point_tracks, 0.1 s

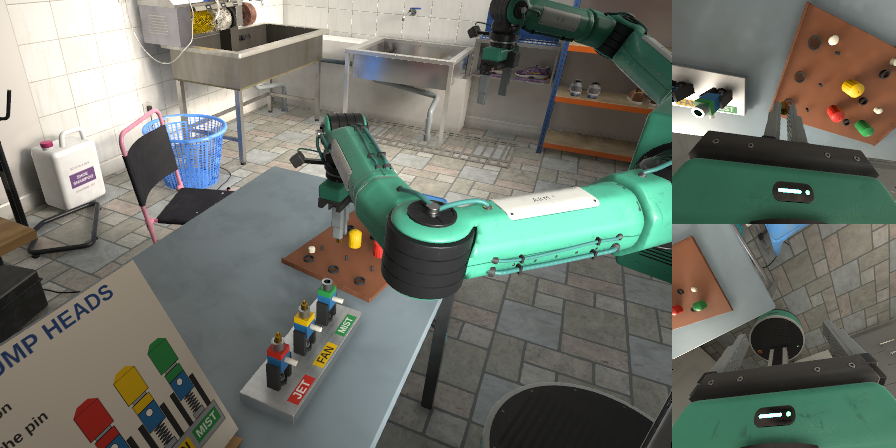R 409 -337 1254, -3 87 50, 66 -36 66, 110. L 8 13 983, -4 86 50, 43 -44 79, 10. Camera 642, 3 -86 -50
0: (501.0, 45.6, 1.194)
1: (480.0, 98.5, 1.212)
2: (502.5, 89.5, 1.297)
10: (341.2, 175.7, 0.923)
11: (341.8, 226.0, 0.995)
12: (335.6, 232.7, 0.972)

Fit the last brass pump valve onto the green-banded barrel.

0: (501.0, 45.4, 1.194)
1: (480.0, 98.4, 1.211)
2: (502.5, 89.4, 1.297)
10: (337.8, 179.0, 0.876)
11: (338.6, 231.9, 0.947)
12: (332.5, 238.5, 0.924)
